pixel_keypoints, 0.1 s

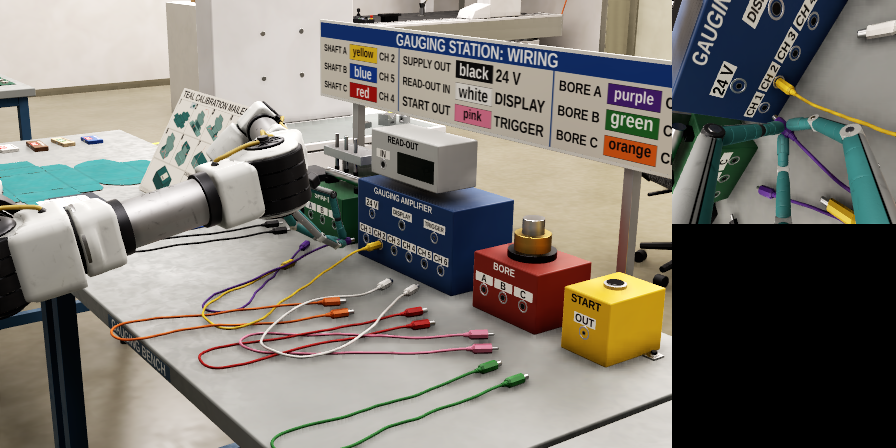R 7 28 1834, 63 52 58, -55 82 -14, 7, tips 0 -6 197, 10 4 199, -11 5 199. Base. Camera 1447, -1 -96 -28

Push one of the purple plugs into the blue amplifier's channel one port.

R463471501508510501499531500t500507498i472494488m528492488 B500500500
